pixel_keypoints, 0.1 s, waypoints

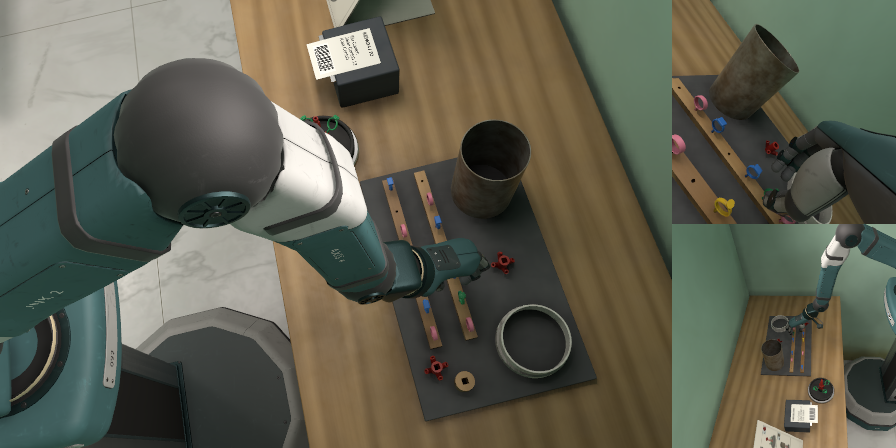R 167 80 880, 18 41 89, 92 -39 0, 22, tips 15 29 125, 24 65 126, 6 65 125. Base. Camera 945, -8 -36 -93

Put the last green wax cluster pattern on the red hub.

R618549497604597501633581498t500500500i500500500m500500500 B500500500
